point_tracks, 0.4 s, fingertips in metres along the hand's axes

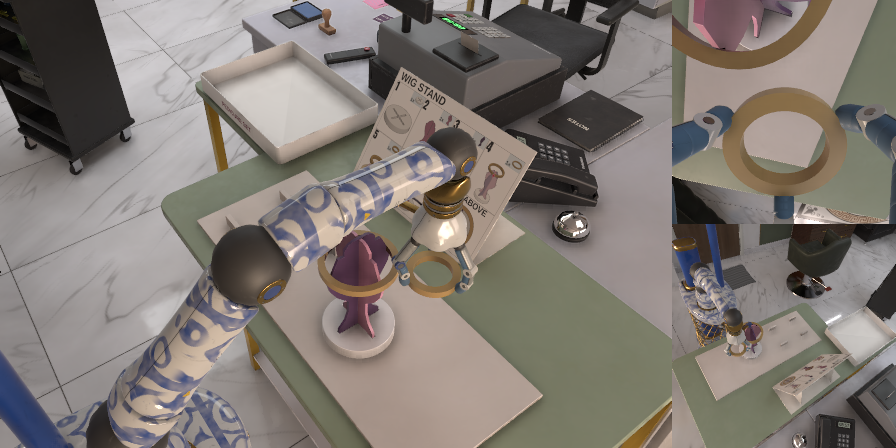R 164 78 1042, 1 70 71, 94 -26 24, 87, tips 0 -50 147, 45 25 146, -46 27 146. Base. Camera 1045, -2 -71 -71
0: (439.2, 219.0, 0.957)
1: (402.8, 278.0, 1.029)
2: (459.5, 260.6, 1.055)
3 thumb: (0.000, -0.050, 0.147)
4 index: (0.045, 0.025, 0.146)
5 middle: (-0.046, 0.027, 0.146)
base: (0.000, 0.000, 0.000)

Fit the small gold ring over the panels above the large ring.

0: (387.4, 180.2, 0.950)
1: (358.4, 240.9, 1.024)
2: (408.7, 226.9, 1.046)
3 thumb: (0.000, -0.035, 0.145)
4 index: (0.023, 0.014, 0.143)
5 middle: (-0.025, 0.014, 0.143)
